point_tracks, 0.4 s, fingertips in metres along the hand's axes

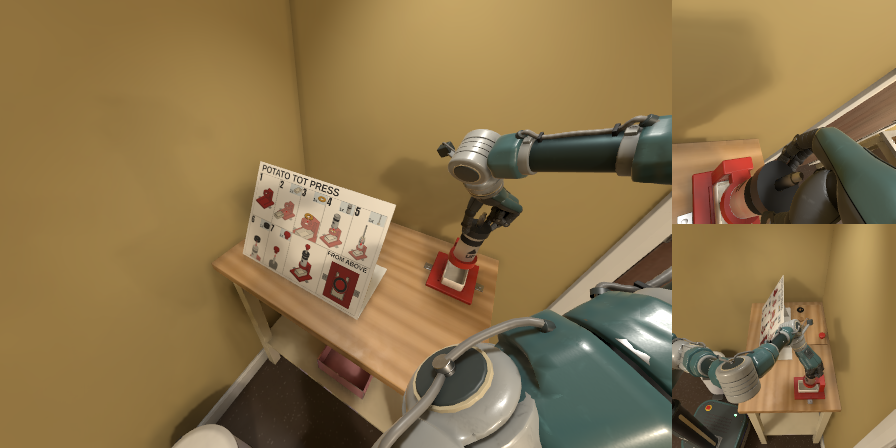R 345 6 562, 2 77 64, 96 -19 19, 51, tips 15 12 124, 23 79 125, 6 78 125, -10 43 56, -22 42 51. Base. Camera 562, 0 -77 -64
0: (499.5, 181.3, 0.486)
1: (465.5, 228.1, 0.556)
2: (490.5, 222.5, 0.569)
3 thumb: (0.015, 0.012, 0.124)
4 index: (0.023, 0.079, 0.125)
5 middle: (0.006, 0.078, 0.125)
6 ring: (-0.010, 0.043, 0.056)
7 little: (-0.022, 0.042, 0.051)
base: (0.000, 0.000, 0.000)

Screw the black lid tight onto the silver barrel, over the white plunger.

0: (498.7, 181.5, 0.488)
1: (465.7, 222.4, 0.575)
2: (491.6, 230.1, 0.550)
3 thumb: (0.017, 0.033, 0.121)
4 index: (0.022, 0.067, 0.124)
5 middle: (0.006, 0.068, 0.123)
